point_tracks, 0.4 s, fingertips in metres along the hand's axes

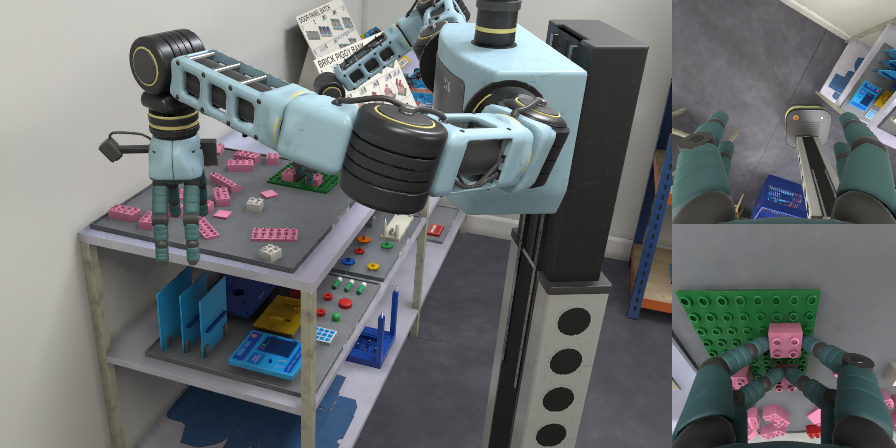R -69 -122 1761, -24 83 50, -37 39 -84, 30, tips 18 -21 130, 19 25 131, -19 8 127, -19 -8 127. L -198 7 939, -2 89 45, -8 -45 89, 112, tips 19 66 131, 19 -66 131, -19 -66 131, -19 66 131. Base. Camera 728, 2 -89 -45
0: (318.0, 128.6, 1.701)
1: (310.7, 169.4, 1.782)
2: (302.3, 176.3, 1.740)
3 thumb: (0.018, -0.021, 0.130)
4 index: (0.019, 0.025, 0.131)
5 middle: (-0.019, 0.008, 0.127)
6 ring: (-0.019, -0.008, 0.127)
10: (174.8, 141.6, 0.885)
11: (187.8, 206.7, 0.998)
12: (176.4, 253.5, 0.881)
13 thumb: (0.019, 0.066, 0.131)
14 index: (0.019, -0.066, 0.131)
15 middle: (-0.019, -0.066, 0.131)
16 ring: (-0.019, 0.066, 0.131)
base: (0.000, 0.000, 0.000)

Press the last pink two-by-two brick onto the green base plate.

0: (314.4, 116.0, 1.698)
1: (309.4, 156.0, 1.787)
2: (296.5, 164.0, 1.736)
3 thumb: (0.018, -0.030, 0.131)
4 index: (0.019, 0.029, 0.131)
5 middle: (-0.019, 0.027, 0.131)
6 ring: (-0.019, -0.027, 0.130)
10: (175.3, 141.3, 0.885)
11: (188.2, 206.4, 0.998)
12: (176.9, 253.3, 0.881)
